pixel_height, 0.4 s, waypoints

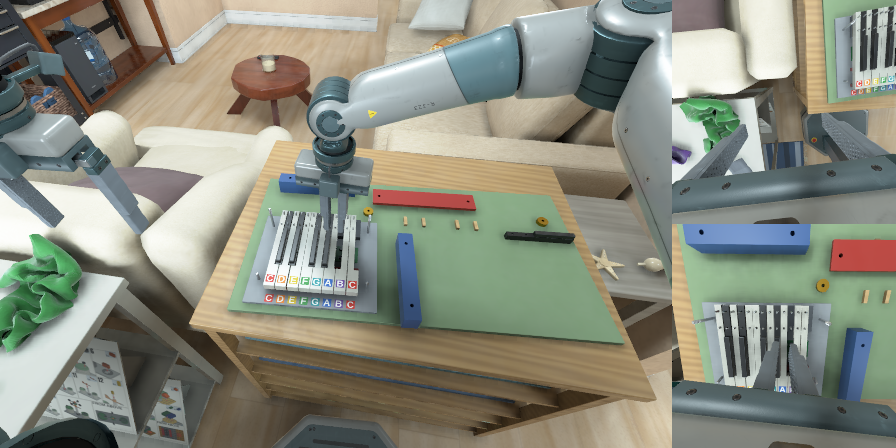R -3 490 407, 0 100 0, 98 0 -22, 18. L -364 351 298, 0 100 0, 100 0 -9, 128. Base. Camera 587, 0 77 64, 100 0 0

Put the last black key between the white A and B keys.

R377220107500602500500 L094219236500500500500 B500500500
